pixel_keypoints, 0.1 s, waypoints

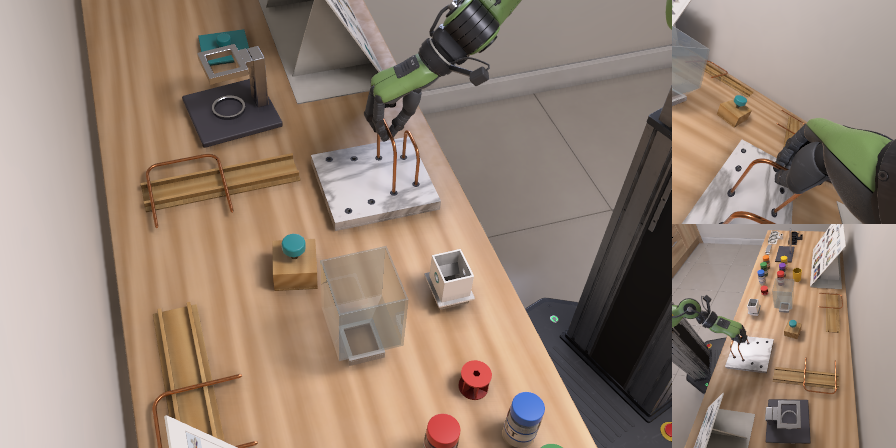R 87 -157 1373, -12 69 71, -98 4 -21, 0, tips 16 42 124, 24 53 125, 6 51 125, -10 41 60. Base. Camera 1067, 0 -66 -76

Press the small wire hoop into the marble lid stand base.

R562274502557361502543361501t500503499i499500501m500499500r500500500 B499500500
